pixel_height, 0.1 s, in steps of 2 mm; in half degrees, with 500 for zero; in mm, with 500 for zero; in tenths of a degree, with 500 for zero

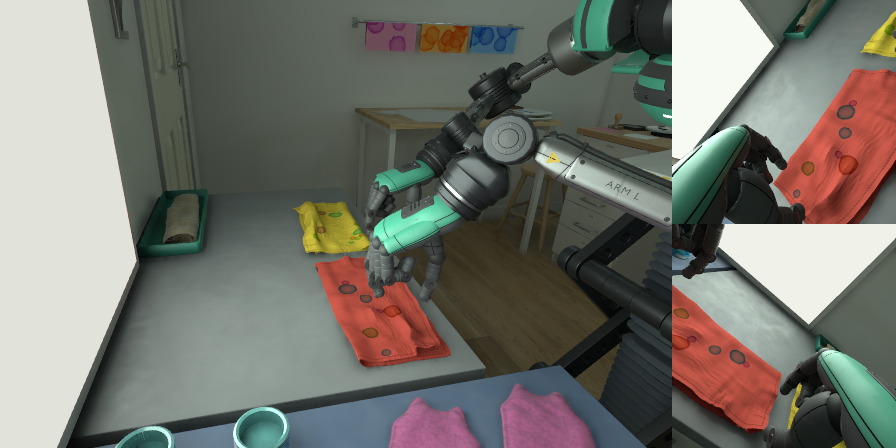R 94 298 677, -22 97 -7, -93 -23 -29, 23, tips 15 21 125, 15 73 125, 6 44 74, -10 40 66, -21 39 60. L 90 280 451, 4 100 -1, 98 -4 -17, 26, tips 15 -18 125, 15 -75 125, 7 -44 74, -10 -40 66, -21 -39 59. Base. Camera 1089, 1 39 92, 100 -2 0

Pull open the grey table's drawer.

R389225398496497513498t500501500i500499500m500500500r500501500l500500500 L398278410501513502501t499500500i500500501m500500500r500500499l500500500 B500500500
